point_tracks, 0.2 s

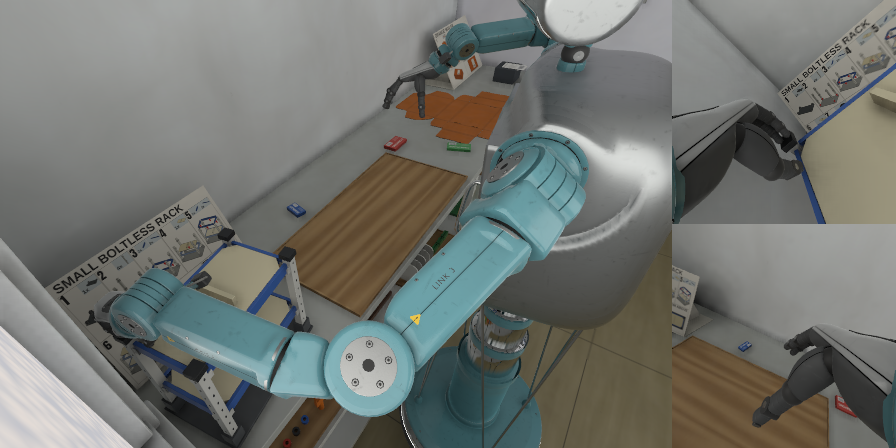R 196 -333 1103, -20 91 37, -80 -37 48, 96, tips 15 -12 123, 21 106 124, 4 106 125. L -341 187 649, -12 69 71, 90 37 -21, 41, tips 15 -20 124, 21 -76 125, 4 -76 124. Base. Camera 835, -6 -76 -65
0: (414.5, 63.8, 1.058)
1: (421.1, 112.6, 1.075)
2: (385.7, 103.4, 1.131)
3: (0.015, -0.012, 0.123)
4: (0.021, 0.106, 0.124)
5: (0.004, 0.106, 0.125)
10: (113.4, 293.2, 0.564)
11: (148.6, 340.9, 0.642)
12: (120.1, 325.2, 0.655)
13: (0.015, -0.020, 0.124)
14: (0.021, -0.076, 0.125)
15: (0.004, -0.076, 0.124)
base: (0.000, 0.000, 0.000)

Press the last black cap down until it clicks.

0: (413.4, 63.9, 1.058)
1: (420.1, 112.7, 1.075)
2: (384.8, 103.6, 1.131)
10: (117.8, 301.4, 0.577)
11: (153.6, 347.8, 0.654)
12: (126.8, 333.5, 0.669)
14: (0.022, -0.071, 0.125)
15: (0.003, -0.076, 0.128)
